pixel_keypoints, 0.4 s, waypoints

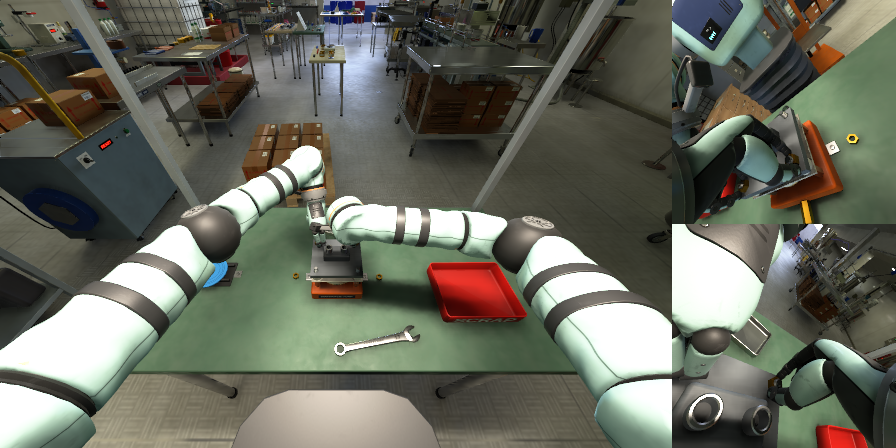R 54 46 613, 0 68 73, 41 -67 62, 5, tips 13 27 104, 13 54 105, 5 37 62. L -50 46 615, 1 69 72, -31 -69 66, 6, tips 12 -26 105, 13 -53 105, 5 -36 62. Base. Head 0 42. Camera 599, 0 -69 -73

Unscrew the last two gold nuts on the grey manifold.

R522475499519527502519519496t502514496i502486496m500500495 L477475501479520495482527507t502484494i502514495m500500495 B500500500
